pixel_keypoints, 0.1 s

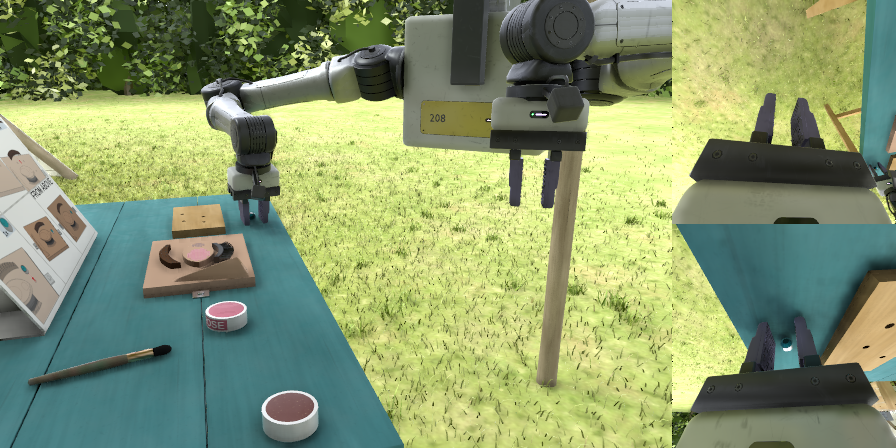R -170 -17 1151, -5 90 44, -92 13 -38, 28. L 216 -32 616, -2 99 17, -96 -7 29, 22. Base. Camera 330, -1 -96 -29

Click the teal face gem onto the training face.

R417405500423485495414486504 L702289500 B500500500
